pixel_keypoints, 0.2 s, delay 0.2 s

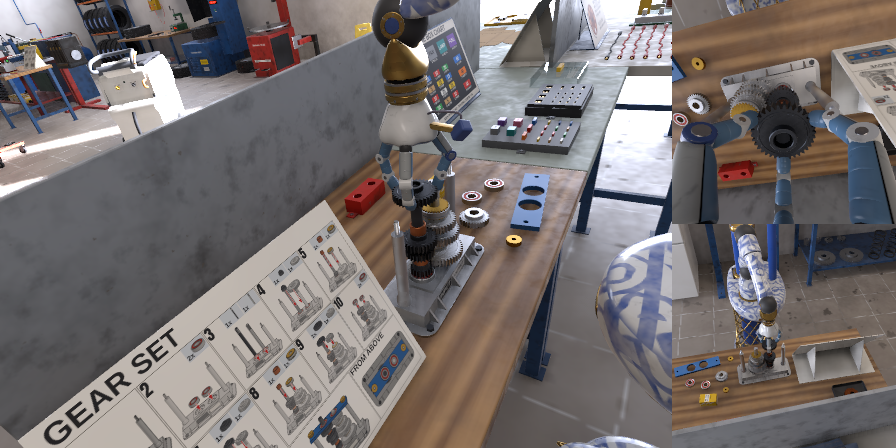R 126 -57 662, 17 82 54, -96 26 -10, 62, tips 0 -40 146, 34 19 146, -33 19 146. Base. Camera 555, -17 -83 -54

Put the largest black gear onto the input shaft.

R574384540597474535559489538t500523493i474483490m526484489
